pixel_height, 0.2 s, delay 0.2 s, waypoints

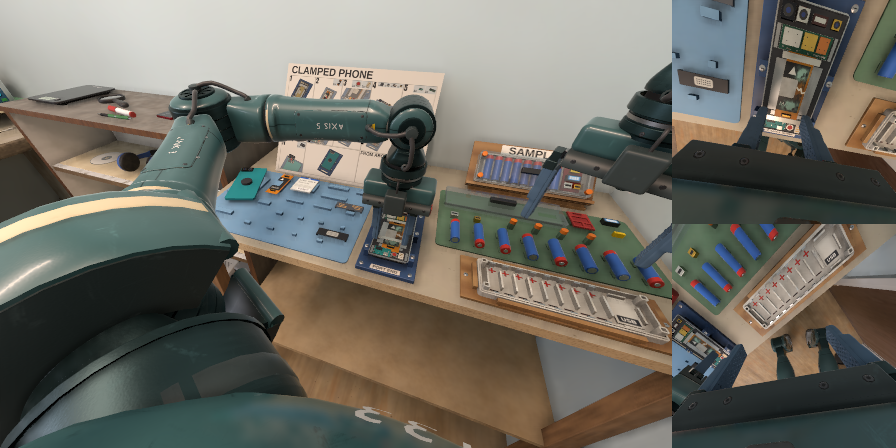R 309 214 244, 0 100 0, 67 0 -74, 110. L 104 332 365, 0 100 0, 94 0 -34, 45. Base. Head 48 40. Camera 389, 0 64 77, 100 0 0

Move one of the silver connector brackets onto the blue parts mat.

R582228175 L357213066501500499490 B500500500
